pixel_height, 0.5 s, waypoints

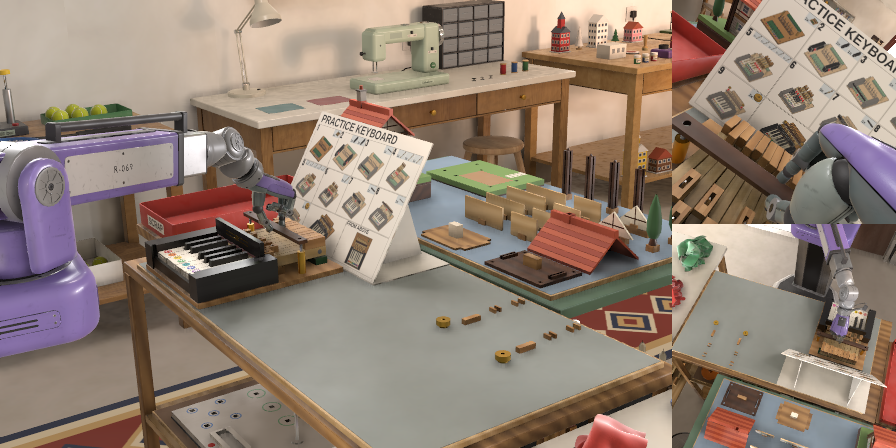R -148 613 1868, 0 99 11, 84 -6 54, 0, tips 16 34 122, 16 63 122, 7 32 70, -8 29 64, -17 31 57. Base. Camera 714, -1 31 95, 100 4 0

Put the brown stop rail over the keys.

R275225097500499500500t502514495i502487497m500500500r500500499l501499501 B500500500
